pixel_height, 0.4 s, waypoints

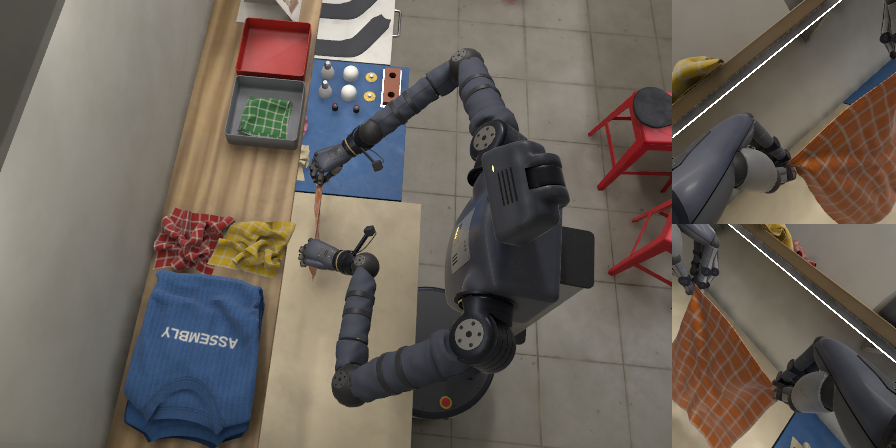R -25 1516 786, -32 93 -21, -86 -37 -35, 0, tips 14 42 125, 21 52 126, 4 48 126, -12 47 121, -28 49 110. L -52 1517 560, -32 93 20, 86 37 -34, 0, tips 13 -37 126, 19 -49 125, 5 -47 125, -13 -47 122, -27 -49 109. Base. Camera 1784, 1 92 39, 100 -1 0

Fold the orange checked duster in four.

R320182268t503524490i498485494m501493496r500500500l500501500 L309252268t504473489i500514494m500504498r500499500l500500500 B500500500
